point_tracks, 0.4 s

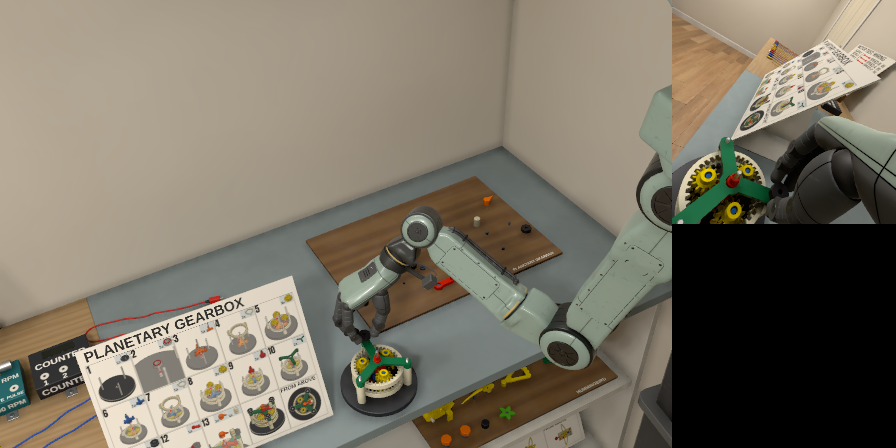R 58 221 1556, 5 81 58, -98 15 -12, 18, tips 19 36 150, 31 72 150, 9 74 150, -13 52 67. Base. Camera 1271, -8 -77 -64
0: (361.8, 285.9, 1.486)
1: (372.3, 329.1, 1.558)
2: (354.4, 332.1, 1.554)
3: (0.019, 0.036, 0.150)
4: (0.031, 0.072, 0.150)
5: (0.009, 0.074, 0.150)
6: (-0.013, 0.052, 0.067)
base: (0.000, 0.000, 0.000)

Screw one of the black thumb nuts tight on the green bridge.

0: (361.8, 286.1, 1.486)
1: (375.8, 328.7, 1.559)
2: (351.1, 332.9, 1.553)
3: (0.019, 0.030, 0.149)
4: (0.031, 0.082, 0.150)
5: (0.008, 0.084, 0.149)
6: (-0.013, 0.050, 0.072)
